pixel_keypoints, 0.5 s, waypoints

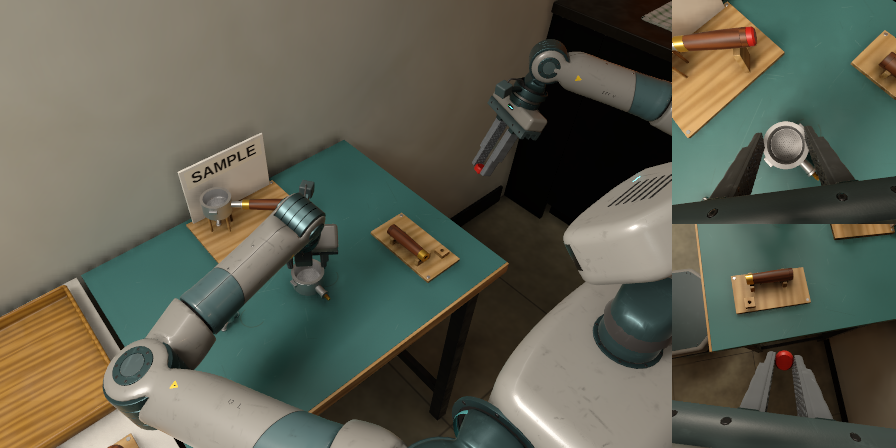R 328 -130 1241, -33 72 62, -34 -70 63, 25. L -61 78 1172, 0 33 94, 100 -4 2, 58. Base. Camera 971, -2 -69 -72

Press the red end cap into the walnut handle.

R673345500649419503641404498 L467533505488557504454558504 B500500500
